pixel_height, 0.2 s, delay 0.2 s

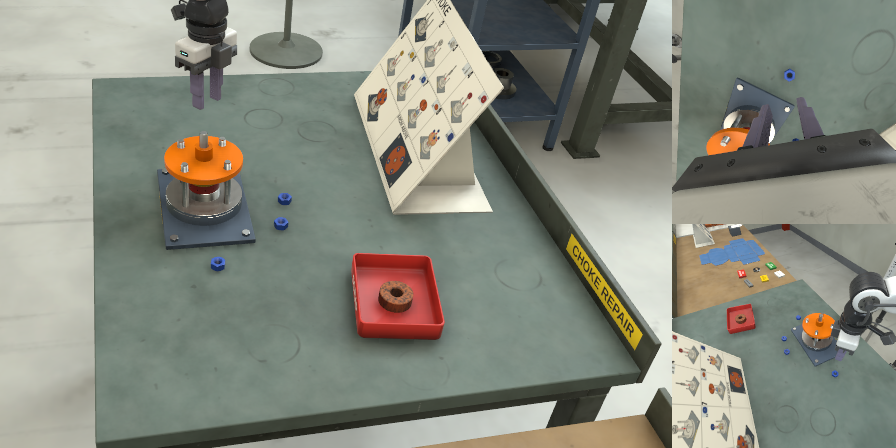R -162 763 1291, 0 100 -1, 58 1 82, 36. Base. Camera 896, 6 62 78, 100 -10 0

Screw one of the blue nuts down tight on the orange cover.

R206121069502469500500 B500500500
